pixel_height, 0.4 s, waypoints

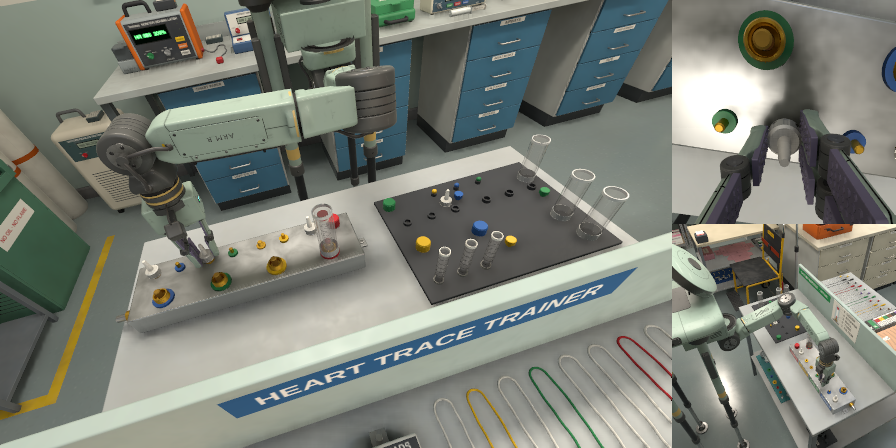R -320 445 389, 0 100 0, -91 0 -42, 24. Base. Camera 521, -8 71 70, 99 11 0

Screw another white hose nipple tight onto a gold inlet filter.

R203251074500508500491 B500500500
